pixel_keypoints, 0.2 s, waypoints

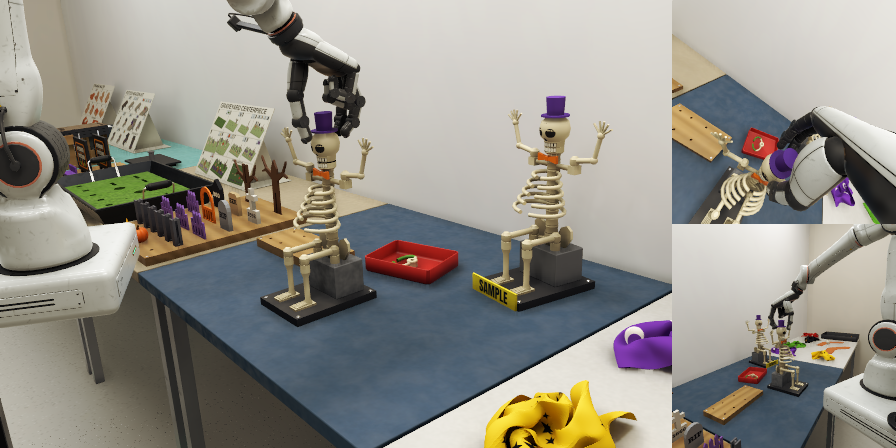R -22 -181 1230, 6 95 30, 81 -22 54, 60, tips 21 25 177, 34 107 179, 9 106 178, -14 60 82, -31 58 74. Camera 542, -7 -95 -30

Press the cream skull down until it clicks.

R478197477461302473503293481t500493500i499508500m500509500r500498509l501498507
